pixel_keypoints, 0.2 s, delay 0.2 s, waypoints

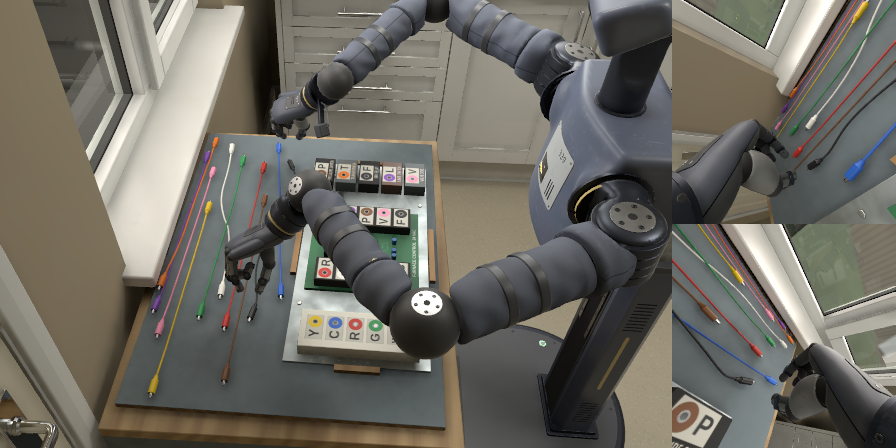R -102 -203 1445, 2 39 92, -100 -7 5, 10, tips 15 29 125, 16 65 126, 6 44 74, -10 40 66, -21 39 60. L -155 111 1135, -5 92 39, 99 9 -8, 9, tips 15 -30 124, 15 -64 126, 6 -44 74, -10 -40 66, -21 -39 59. Base. Camera 977, 1 -70 -71

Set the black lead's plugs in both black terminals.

R450322500t500500500i500500500m500500500r500500499l500500499 L413499501420592500407589500t500500500i500501500m500500499r500500500l500500500 B500500500
